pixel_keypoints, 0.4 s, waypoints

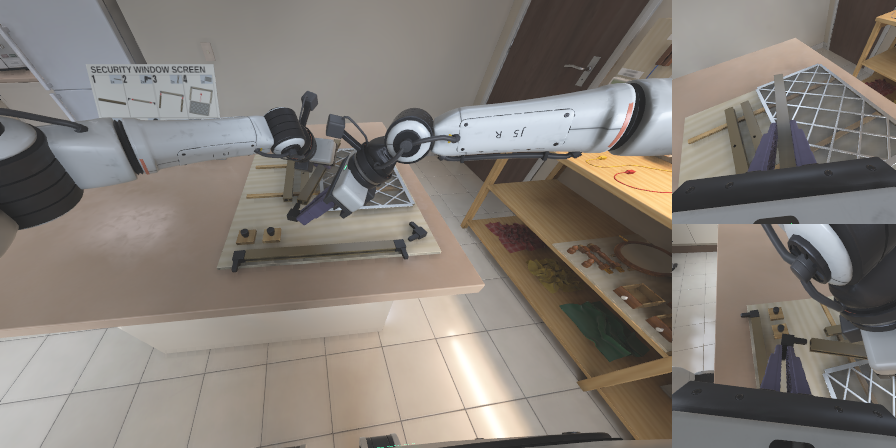R -64 -18 478, -65 40 65, 26 -68 68, 9. L -37 -171 631, 20 -7 98, 97 18 -18, 23. Base. Head -5 45. Camera 1315, 0 -71 -71

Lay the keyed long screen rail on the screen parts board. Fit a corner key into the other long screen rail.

R508437519470485522472476509 L473392500489409503483408496 B500500500 E501500
